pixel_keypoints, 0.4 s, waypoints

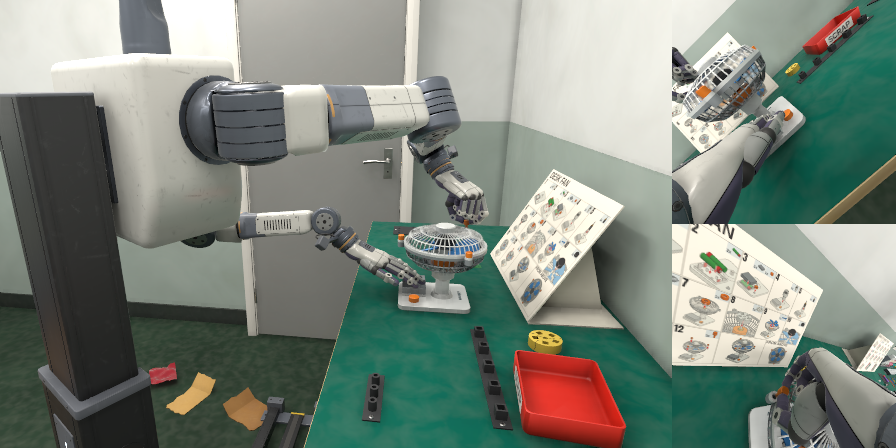R 319 4 1103, 6 97 24, 73 12 -68, 3, tips 18 34 106, 19 58 108, 6 45 62, -10 43 56, -22 42 51. L 106 172 1114, 19 95 24, -94 10 34, 30, tips 56 -104 74, 27 -143 97, 4 -155 100, -17 -144 97, -40 -122 85. Base. Camera 1356, -1 -96 -29

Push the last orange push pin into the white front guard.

R630432503628504501633505506t500509496i502490495m500500500r500499500l501499501 L538551506531617507546620512t500500500i499512511m501529524r502508507l500499500 B500500500
